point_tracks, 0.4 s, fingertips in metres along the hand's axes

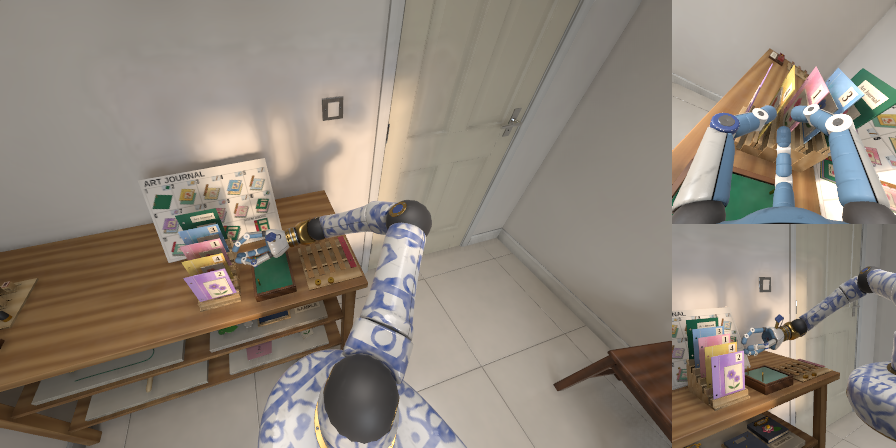R -289 91 801, -94 31 -11, -30 -69 66, 20, tips 0 -19 147, 15 9 147, -16 9 146. Base. Camera 1601, 0 -71 -70
0: (277.4, 240.7, 0.814)
1: (239.2, 258.6, 0.787)
2: (238.3, 248.4, 0.814)
3 thumb: (0.000, -0.019, 0.147)
4 index: (0.015, 0.009, 0.147)
5 middle: (-0.016, 0.009, 0.146)
base: (0.000, 0.000, 0.000)

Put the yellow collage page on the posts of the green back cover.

0: (267.6, 243.4, 0.813)
1: (228.9, 261.4, 0.784)
2: (228.3, 251.0, 0.811)
4 index: (0.016, 0.010, 0.146)
